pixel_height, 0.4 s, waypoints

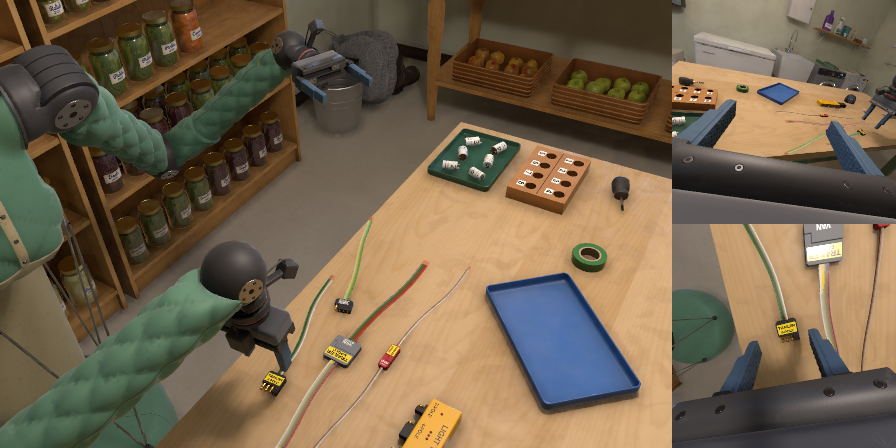R -149 799 643, 8 99 14, 88 0 -47, 58. L -14 654 1223, 59 7 -80, -80 -4 -59, 110. Camera 874, -3 64 77, 100 5 0

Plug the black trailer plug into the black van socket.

R274368032484499509500 L344088220500500500500
